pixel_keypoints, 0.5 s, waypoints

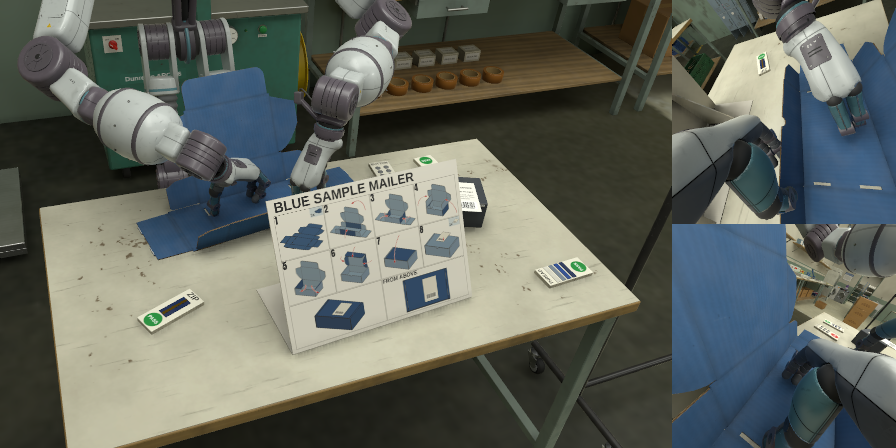R -242 -54 1630, -18 65 73, 75 -39 53, 85, tips 23 5 153, 30 110 155, 7 109 154. L -49 -67 1587, 12 53 84, 48 -77 42, 47, tips 22 -29 152, 29 -99 154, 6 -95 154. Base. Camera 1019, 8 -78 -62

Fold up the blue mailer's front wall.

R402419505381483507414460504t493504500i500500500m497505503 L456397514479431507460455517t499505501i501508501m500505501 B500500500
